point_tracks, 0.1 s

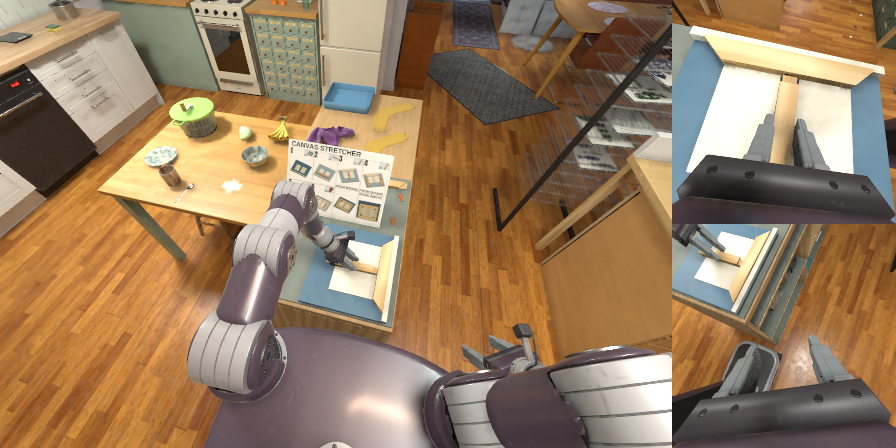R 359 306 661, -16 4 99, 96 -24 16, 66. L 64 145 983, 62 58 52, -25 78 -57, 29. Base. Camera 929, 0 -59 -81
0: (520.6, 371.0, 0.543)
1: (464.5, 351.9, 0.654)
2: (494.8, 340.9, 0.668)
10: (331.9, 244.7, 0.920)
11: (350.9, 268.1, 0.969)
12: (353.8, 256.7, 0.997)
base: (0.000, 0.000, 0.000)

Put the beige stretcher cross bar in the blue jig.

0: (520.6, 370.7, 0.543)
1: (464.5, 351.7, 0.655)
2: (494.8, 340.7, 0.669)
10: (333.8, 245.7, 0.921)
11: (353.5, 265.6, 0.978)
12: (354.6, 260.9, 0.989)
